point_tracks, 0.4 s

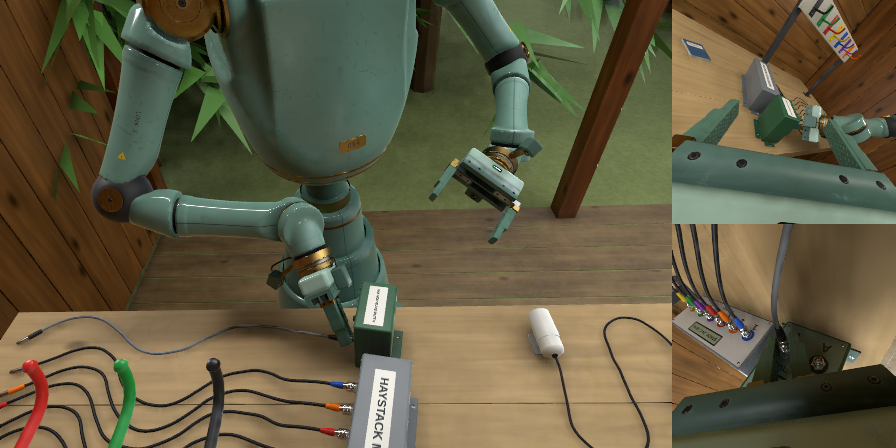R 16 189 746, 39 92 0, 16 -7 98, 14. L 217 -16 742, -56 66 -50, -79 -60 10, 110. Base. Camera 694, -5 -74 -68
0: (316.2, 269.7, 0.746)
1: (342.7, 338.3, 0.729)
2: (345.6, 331.9, 0.763)
10: (491.7, 170.6, 0.802)
11: (432.7, 190.5, 0.748)
12: (496.4, 236.8, 0.735)
base: (0.000, 0.000, 0.000)

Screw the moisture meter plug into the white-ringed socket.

0: (304.8, 296.0, 0.679)
1: (342.4, 341.9, 0.738)
2: (344.5, 331.4, 0.752)
10: (491.6, 170.9, 0.802)
11: (432.6, 190.7, 0.748)
12: (496.3, 237.0, 0.735)
